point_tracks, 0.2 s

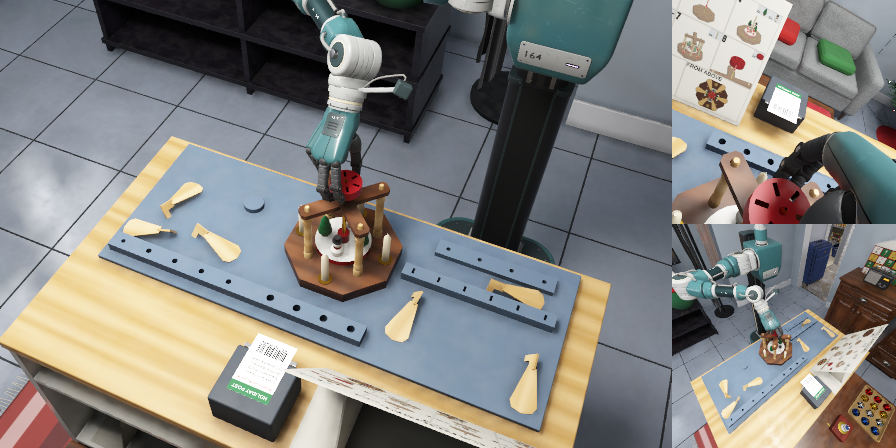R 17 -71 1257, 14 69 71, -52 66 -54, 52, tips 15 11 124, 24 78 126, 6 78 125, -10 43 56, -22 42 51. Base. Camera 1948, 1 -63 -78
0: (334.8, 130.7, 1.172)
1: (354.7, 170.8, 1.277)
2: (333.9, 196.3, 1.238)
3: (0.015, 0.011, 0.124)
4: (0.024, 0.078, 0.126)
5: (0.006, 0.078, 0.125)
6: (-0.010, 0.043, 0.056)
7: (-0.022, 0.042, 0.051)
base: (0.000, 0.000, 0.000)

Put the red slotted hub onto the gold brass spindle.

0: (334.9, 130.5, 1.173)
1: (352.7, 173.1, 1.274)
2: (336.1, 193.4, 1.243)
3: (0.015, 0.020, 0.124)
4: (0.024, 0.073, 0.125)
5: (0.006, 0.074, 0.124)
